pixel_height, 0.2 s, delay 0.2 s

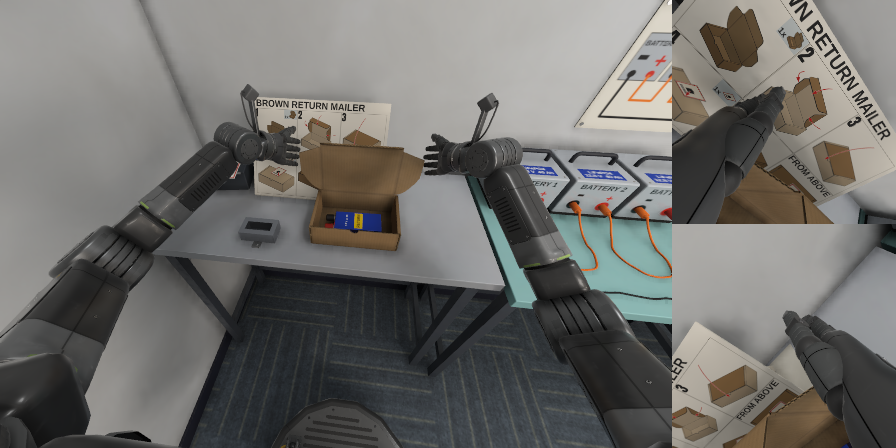R 189 350 588, -83 26 49, 55 48 68, 29, tips 55 104 74, 27 144 97, 4 153 102, -18 144 97, -40 123 86. L -59 351 619, 92 26 29, 38 -48 -79, 29, tips 56 -104 74, 26 -142 99, 4 -154 102, -17 -145 98, -39 -120 88. Base. Camera 562, 0 73 68, 100 0 0

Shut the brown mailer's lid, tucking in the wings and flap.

R404152212500474500499t500500500i500499501m500500501r500500500l500500500 L317147211500526500499t500500500i500499499m500500500r500500499l500497496 B500500500
